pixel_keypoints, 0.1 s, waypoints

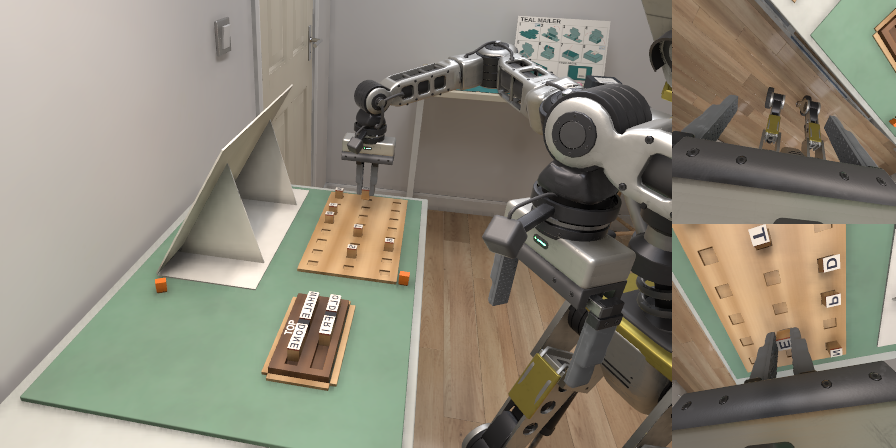R 68 -79 1145, -3 87 50, -98 -12 15, 17. L 198 105 502, -3 87 49, -33 -48 82, 110. Base. Camera 570, 3 -87 -49

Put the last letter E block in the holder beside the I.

R525387420527468425517466423 L728499500 B500500500
